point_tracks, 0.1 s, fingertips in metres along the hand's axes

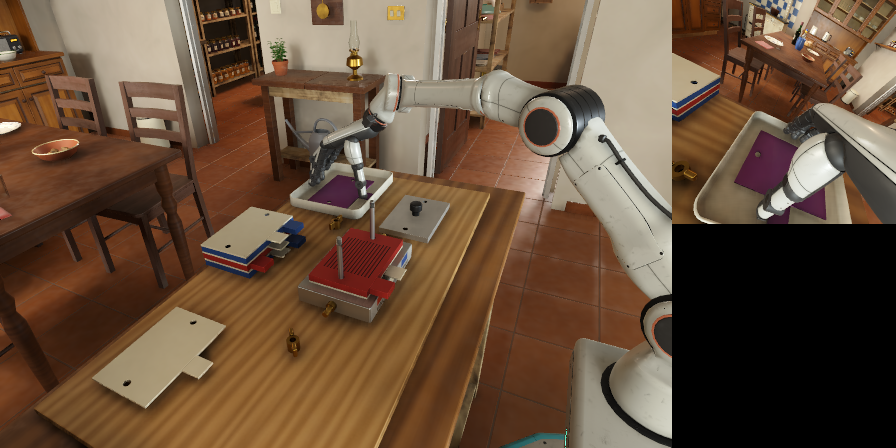R 5 -105 1163, -7 91 41, -85 -27 45, 134, tips 21 -11 177, 29 144 178, 6 144 178, -18 145 173, -39 143 147. Base. Camera 566, -5 -85 -52
0: (340.0, 140.8, 1.114)
1: (361.6, 191.0, 1.128)
2: (313.3, 178.2, 1.198)
3 thumb: (0.021, -0.011, 0.177)
4 index: (0.029, 0.144, 0.178)
5 middle: (0.006, 0.144, 0.178)
6 ring: (-0.018, 0.145, 0.173)
7 little: (-0.039, 0.143, 0.147)
base: (0.000, 0.000, 0.000)

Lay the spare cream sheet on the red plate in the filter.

0: (339.0, 130.8, 1.098)
1: (361.0, 181.9, 1.112)
2: (312.1, 169.5, 1.182)
3 thumb: (0.022, -0.011, 0.177)
5 middle: (0.006, 0.145, 0.178)
7 little: (-0.039, 0.144, 0.147)
